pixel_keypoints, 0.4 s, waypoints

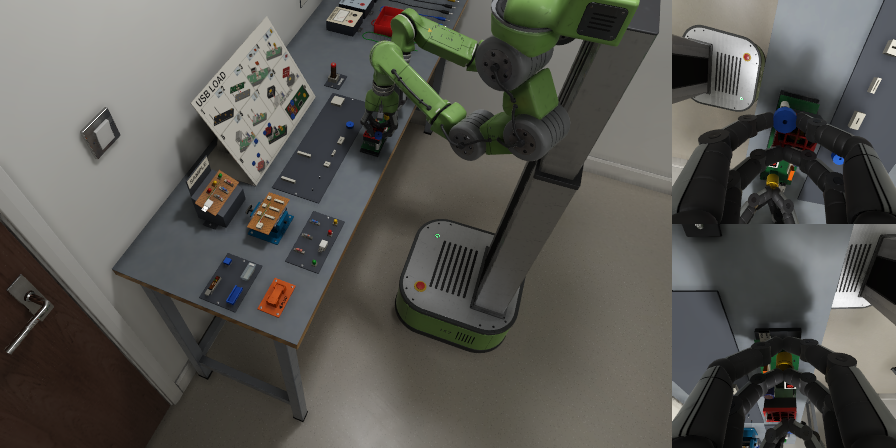R 169 -363 1602, -13 81 57, 93 31 -21, 0, tips 18 -7 146, 18 6 146, -18 5 145, -18 -8 145. L 128 -279 1509, 0 58 81, -99 -13 10, 17, tips 19 17 146, 18 -16 146, -18 -5 141, -18 5 141. Base. Camera 1997, -1 -58 -81

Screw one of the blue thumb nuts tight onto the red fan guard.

R560274504549329504555331504t500503499i500497499m500498500r500502500 L549313496544357499548364493t499479491i500530485m500515492r500485492 B500500500
